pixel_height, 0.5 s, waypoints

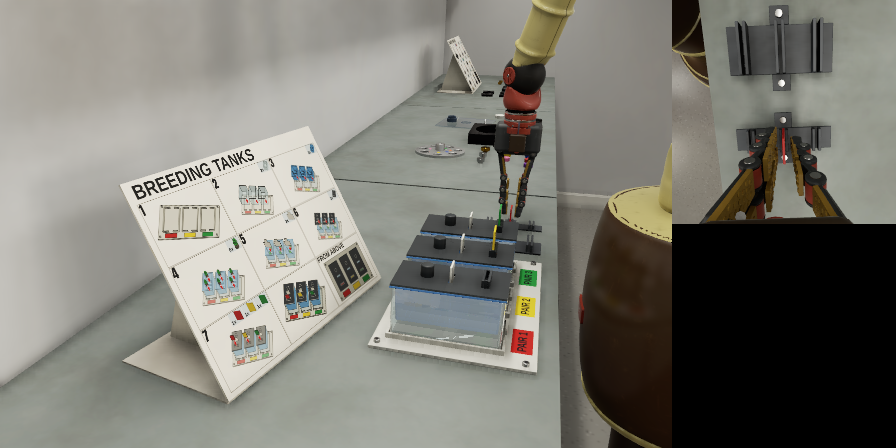R 378 428 1281, 0 100 -1, -95 0 31, 16. Base. Camera 479, 0 34 94, 100 1 0

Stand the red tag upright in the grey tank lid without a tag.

R510206048500500500484 B500500500
